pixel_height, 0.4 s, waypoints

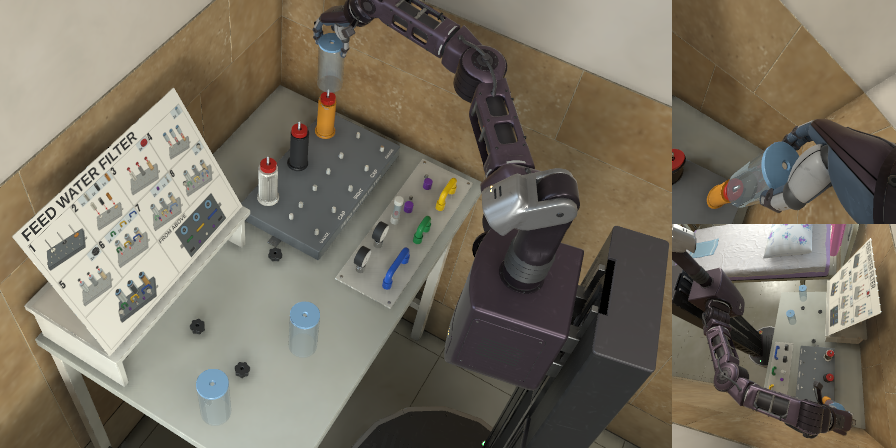R 69 1173 1360, 0 100 1, -75 0 66, 53, tips 13 6 104, 20 72 105, 5 72 105, -8 35 47, -18 35 42. Base. Camera 1475, 5 80 60, 100 -7 0

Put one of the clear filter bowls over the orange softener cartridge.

R329077208498500503485t501516499i499491500m500493499r500500500l500500500 B500500500
